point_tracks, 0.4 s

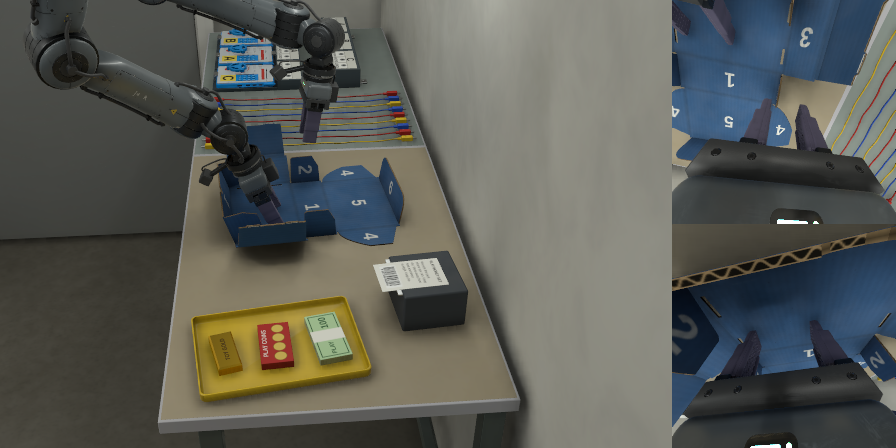R -124 -21 1642, 38 73 57, -17 -55 82, 70. L -59 -196 1731, -17 86 48, -18 -51 84, 36. Base. Camera 913, 0 -83 -56
0: (247.7, 166.8, 1.574)
1: (276.1, 224.7, 1.605)
2: (271.3, 200.9, 1.679)
10: (316.1, 78.3, 1.673)
11: (305.2, 126.2, 1.755)
12: (309.2, 136.9, 1.707)
base: (0.000, 0.000, 0.000)

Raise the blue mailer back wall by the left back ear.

0: (245.9, 172.0, 1.576)
1: (273.6, 230.0, 1.607)
2: (269.0, 206.0, 1.681)
10: (329.5, 93.4, 1.673)
11: (310.8, 137.8, 1.754)
12: (314.7, 150.1, 1.708)
